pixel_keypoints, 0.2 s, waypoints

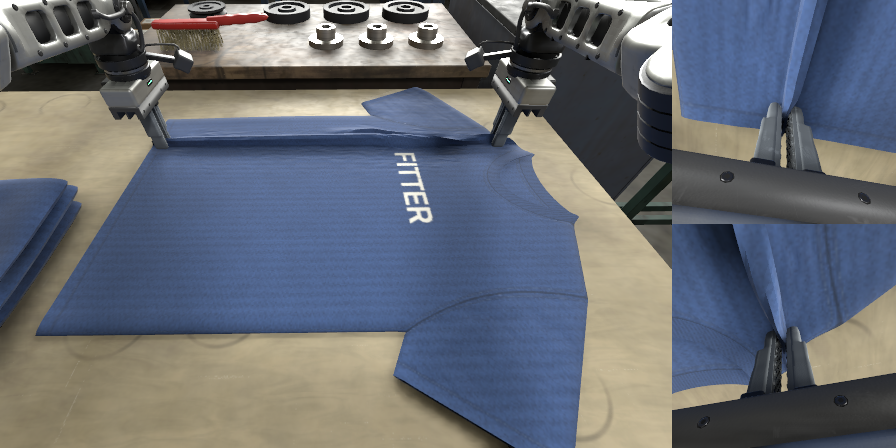R 301 -161 591, -1 66 75, 1 -75 66, 7. L -321 -156 586, 0 66 75, 0 75 -66, 7. Base. Head 0 49. Camera 1152, 0 -66 -75

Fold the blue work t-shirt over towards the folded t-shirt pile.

R688274504662378500656364506 L295277504324382499330367506 B500500500
